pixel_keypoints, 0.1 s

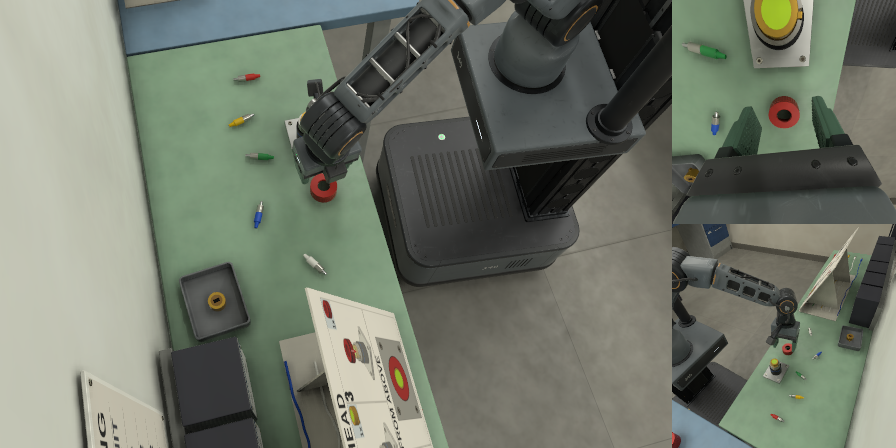R -23 -101 1066, -10 20 97, 92 -35 17, 64. Camera 1009, 5 -38 -92

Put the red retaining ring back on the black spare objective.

R491377512466440505510415507
